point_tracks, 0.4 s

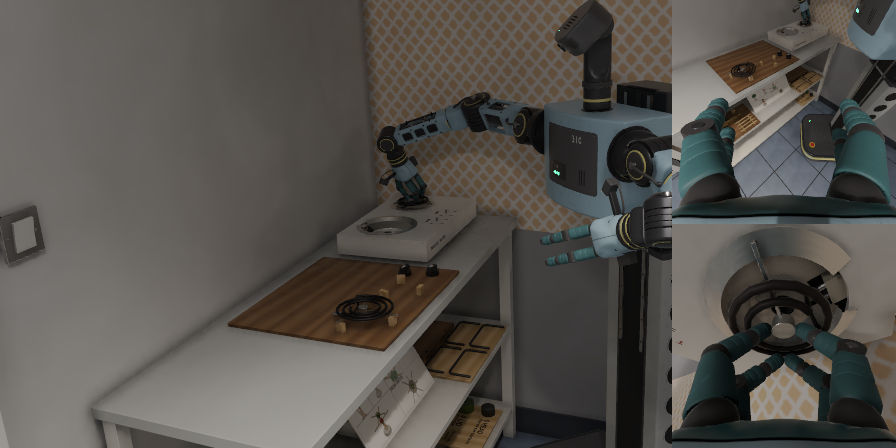R 259 -90 2507, 43 78 46, -48 -23 85, 23, tips 19 -20 129, 19 19 130, -19 8 127, -19 -8 127. L 428 36 1346, -26 18 95, 94 -16 29, 112, tips 19 66 131, 19 -66 131, -19 -66 131, -19 66 131. Base. Camera 775, -9 -95 -30
0: (400.5, 165.0, 2.452)
1: (418.9, 196.4, 2.489)
2: (411.5, 193.8, 2.525)
3: (0.019, -0.020, 0.129)
4: (0.019, 0.019, 0.130)
5: (-0.019, 0.008, 0.127)
6: (-0.019, -0.008, 0.127)
10: (624.8, 232.3, 1.232)
11: (614.0, 237.4, 1.365)
12: (549.3, 250.0, 1.327)
13: (0.019, 0.066, 0.131)
14: (0.019, -0.066, 0.131)
15: (-0.019, -0.066, 0.131)
16: (-0.019, 0.066, 0.131)
base: (0.000, 0.000, 0.000)

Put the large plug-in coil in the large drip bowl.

0: (399.5, 157.2, 2.426)
1: (416.6, 189.6, 2.465)
2: (408.5, 187.2, 2.500)
3: (0.019, -0.019, 0.129)
5: (-0.019, 0.014, 0.129)
6: (-0.019, -0.014, 0.129)
10: (624.8, 232.2, 1.232)
11: (614.0, 237.4, 1.365)
12: (549.3, 249.9, 1.327)
